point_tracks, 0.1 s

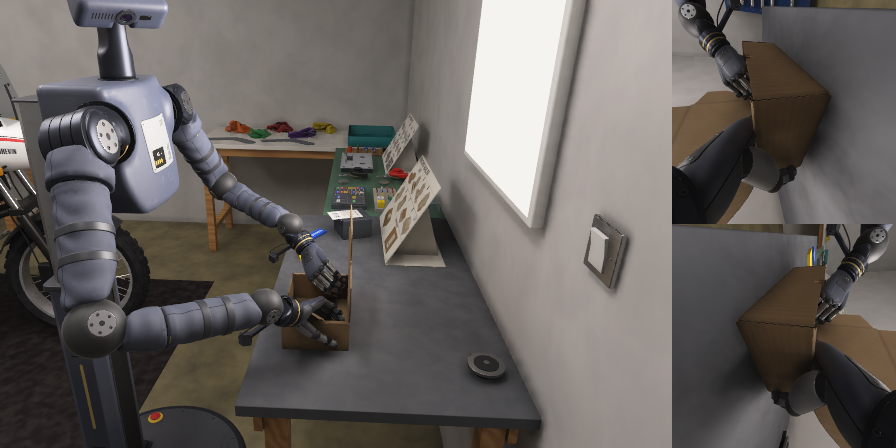R -8 263 1107, 73 64 23, 3 -37 93, 18, tips 15 30 124, 21 63 125, 4 63 125, -12 64 122, -27 66 109. L -1 179 1319, 73 64 24, 2 -37 93, 19, tips 15 -29 124, 21 -63 125, 4 -64 125, -12 -64 122, -27 -66 109. Base. Camera 1487, 2 -93 -37
0: (292.7, 305.4, 1.079)
1: (331.2, 341.7, 1.089)
2: (331.8, 332.0, 1.124)
3: (0.015, 0.030, 0.124)
4: (0.021, 0.063, 0.125)
5: (0.004, 0.063, 0.125)
6: (-0.012, 0.064, 0.122)
7: (-0.027, 0.066, 0.109)
10: (302.1, 260.8, 1.290)
11: (334.7, 284.3, 1.338)
12: (334.4, 291.4, 1.301)
13: (0.015, -0.029, 0.124)
14: (0.021, -0.063, 0.125)
15: (0.004, -0.064, 0.125)
16: (-0.012, -0.064, 0.122)
17: (-0.027, -0.066, 0.109)
base: (0.000, 0.000, 0.000)

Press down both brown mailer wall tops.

0: (292.8, 308.3, 1.082)
1: (331.2, 344.6, 1.092)
2: (331.8, 334.6, 1.128)
4: (0.021, 0.064, 0.125)
5: (0.004, 0.064, 0.125)
6: (-0.012, 0.065, 0.122)
10: (302.3, 263.6, 1.293)
11: (334.9, 286.9, 1.340)
12: (334.5, 294.1, 1.304)
14: (0.021, -0.064, 0.125)
16: (-0.012, -0.065, 0.122)
